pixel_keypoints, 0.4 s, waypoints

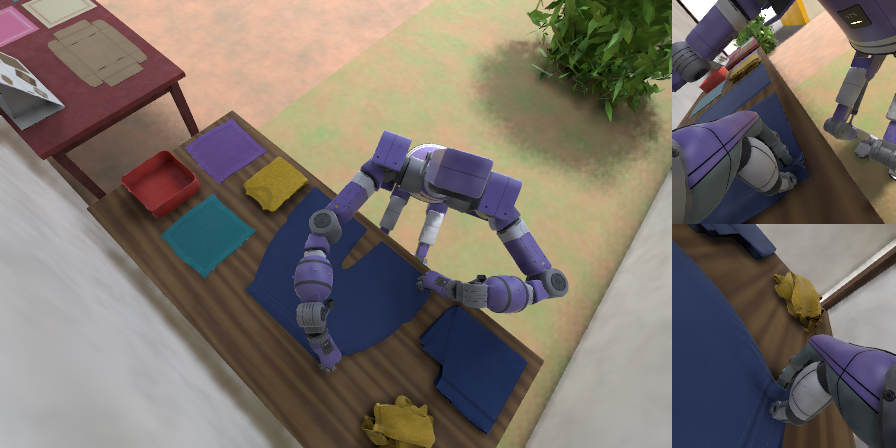R -34 433 1102, -21 55 80, 64 70 -31, 16, tips 15 27 125, 21 60 126, 4 58 125, -12 57 122. L 335 225 1230, -7 44 90, 77 60 -23, 12, tips 15 -34 125, 21 -61 126, 4 -61 126, -12 -57 122. Base. Camera 1196, 6 -44 -89

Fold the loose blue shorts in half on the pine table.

R495682506485693503489699508t500509500i500491499m500492500r500491500 L601576503593594504588588502t500491499i500500499m500503499r500509500
